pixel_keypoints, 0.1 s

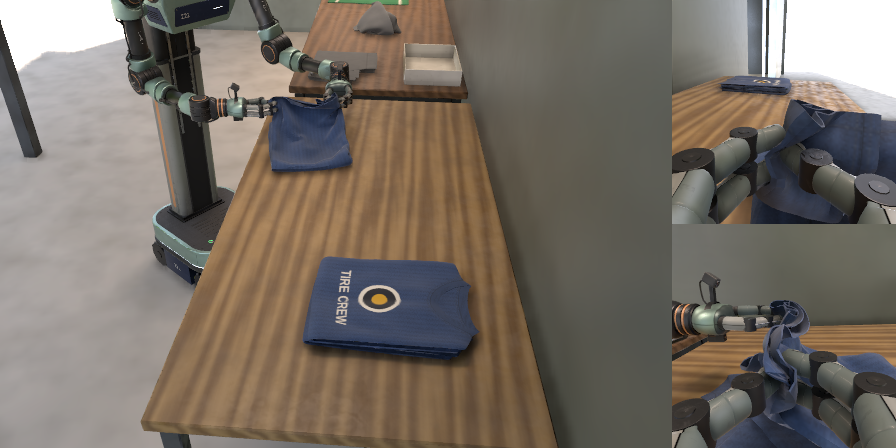R -204 -384 1913, 100 -5 5, 7 59 -81, 0, tips 0 -9 144, 12 6 144, -12 7 145. L 7 -400 1935, -3 61 -79, -100 -2 2, 0, tips 0 6 143, 12 -7 145, -12 -6 145. Base. Camera 924, 0 -82 -58

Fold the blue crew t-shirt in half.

R401329505437324506437327506t500511495i500494497m500491496 L503298505498320505504320505t500491496i500509496m500507497
